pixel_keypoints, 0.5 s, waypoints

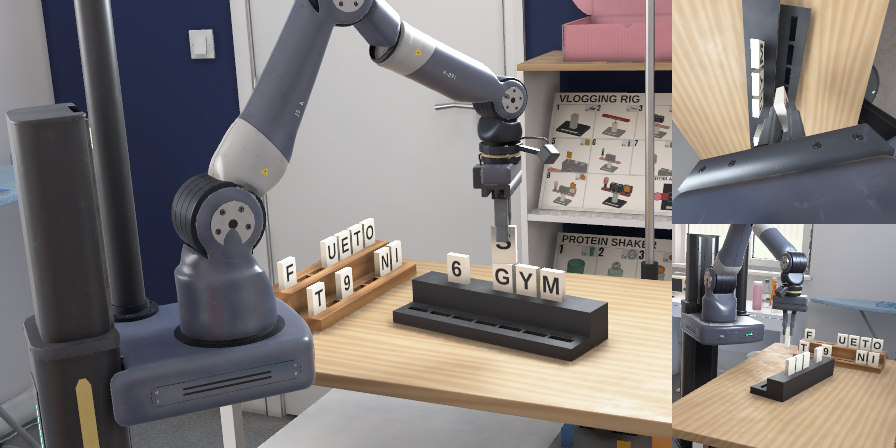R 275 15 1814, 7 97 25, -32 26 -91, 11. Base. Camera 1472, -7 -97 -25

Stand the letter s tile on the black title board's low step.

R715488470720594467713598474 B500500500
